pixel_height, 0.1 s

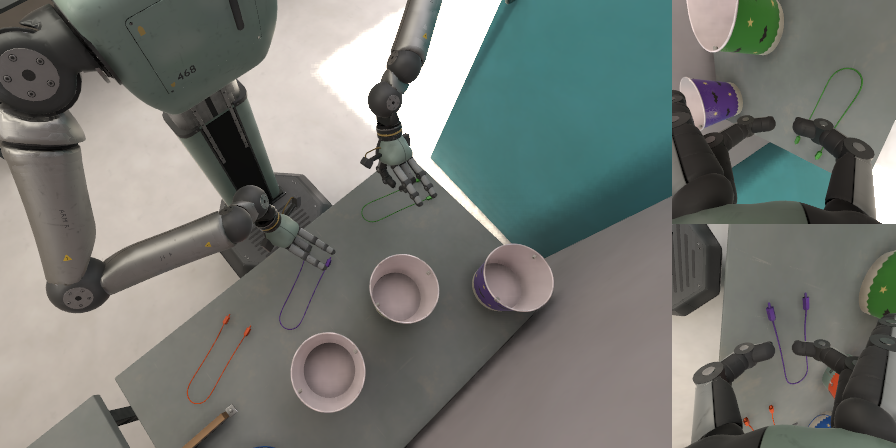R -106 951 276, 36 91 -18, 81 -41 -43, 17, tips 0 -19 129, 23 101 131, 0 16 130, -23 101 131. L 152 865 412, 21 80 -56, -55 57 61, 17, tips 0 19 129, 23 -102 129, 0 -17 130, -23 -102 129. Base. Camera 1029, -1 94 34, 100 1 0

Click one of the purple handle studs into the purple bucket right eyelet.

R301249056506497516501t500499500i500502498m500500500r500502498 L395190149508495496499t500500500i500499500m500499500r500499500 B500500500
